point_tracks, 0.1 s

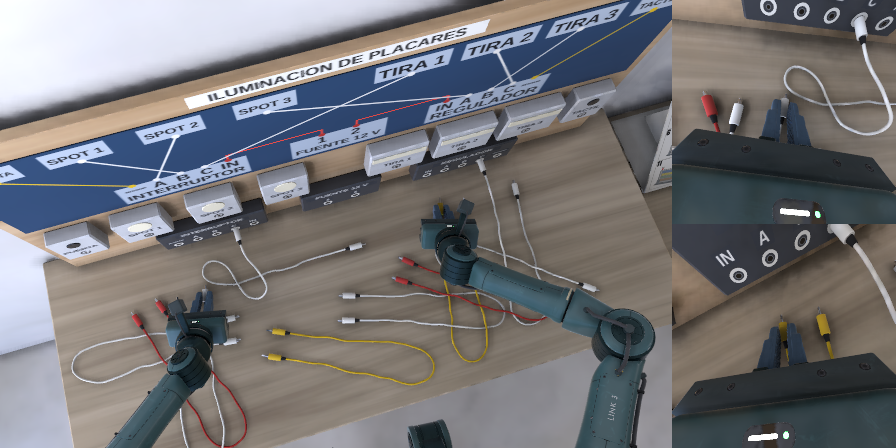R 228 -28 1311, 0 -50 87, 100 0 0, 11. L -273 155 1255, -6 -50 87, 100 -7 3, 10. Base. Camera 1269, 0 -27 -96
0: (449.5, 239.1, 1.207)
1: (433.2, 210.1, 1.311)
2: (447.4, 210.1, 1.311)
10: (195.3, 335.6, 1.151)
11: (210.8, 297.0, 1.255)
12: (196.1, 298.1, 1.255)
base: (0.000, 0.000, 0.000)

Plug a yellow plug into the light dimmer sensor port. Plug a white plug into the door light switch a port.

0: (449.5, 239.0, 1.207)
1: (435.7, 210.0, 1.311)
2: (445.0, 210.1, 1.311)
10: (195.3, 335.7, 1.151)
11: (208.2, 297.3, 1.255)
12: (198.6, 298.0, 1.255)
